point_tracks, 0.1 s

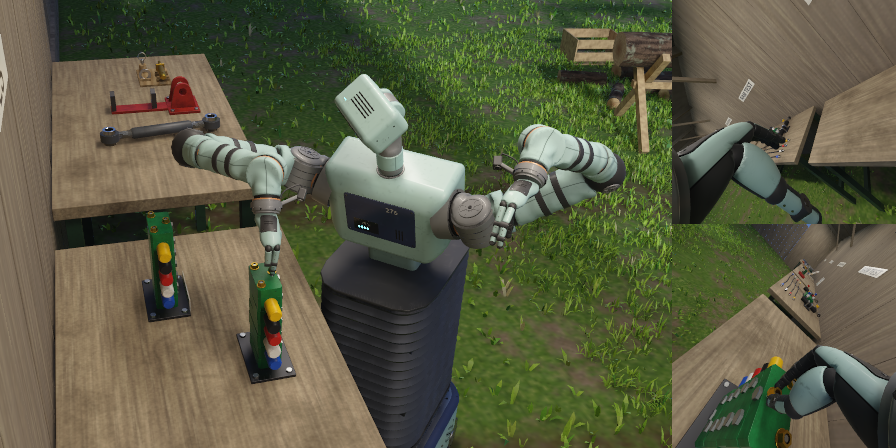R -134 92 1650, -5 86 50, 8 50 -86, 3, tips 14 28 104, 13 48 105, 6 38 52. L 315 25 1478, -18 96 22, 42 -13 90, 81, tips 13 11 103, 20 -88 105, 5 -90 105. Base. Camera 1157, 4 -86 -51
0: (271.8, 217.3, 1.589)
1: (271.1, 263.8, 1.659)
2: (271.2, 269.8, 1.640)
3: (0.014, 0.028, 0.104)
4: (0.013, 0.048, 0.105)
5: (0.006, 0.038, 0.052)
10: (516.8, 174.5, 1.452)
11: (507.7, 232.6, 1.524)
12: (495.6, 240.2, 1.433)
13: (0.013, 0.011, 0.103)
14: (0.020, -0.088, 0.105)
15: (0.005, -0.090, 0.105)
base: (0.000, 0.000, 0.000)

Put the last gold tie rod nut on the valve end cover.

0: (271.5, 217.9, 1.590)
1: (270.8, 264.6, 1.659)
2: (270.9, 270.0, 1.642)
3: (0.014, 0.033, 0.102)
4: (0.014, 0.043, 0.103)
5: (0.005, 0.038, 0.052)
10: (516.7, 174.6, 1.452)
11: (507.6, 232.8, 1.523)
12: (495.5, 240.4, 1.433)
14: (0.020, -0.089, 0.104)
